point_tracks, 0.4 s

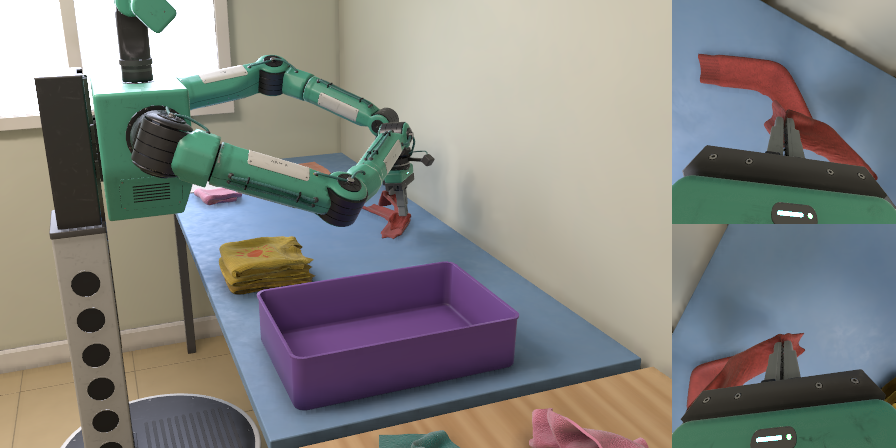R 183 -35 1923, 13 95 28, -39 31 -87, 2. L 162 -101 2095, 13 91 41, 56 27 -79, 3. Base. Camera 740, -2 -94 -34
0: (397.5, 167.3, 1.889)
1: (403.5, 208.9, 1.933)
2: (401.1, 211.3, 1.914)
10: (385.8, 150.7, 2.047)
11: (392.1, 189.9, 2.086)
12: (387.3, 188.0, 2.105)
base: (0.000, 0.000, 0.000)

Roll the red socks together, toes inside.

0: (394.1, 162.5, 1.942)
1: (400.0, 203.0, 1.985)
2: (398.0, 205.2, 1.968)
10: (382.8, 146.8, 2.098)
11: (388.6, 184.9, 2.140)
12: (384.4, 183.3, 2.156)
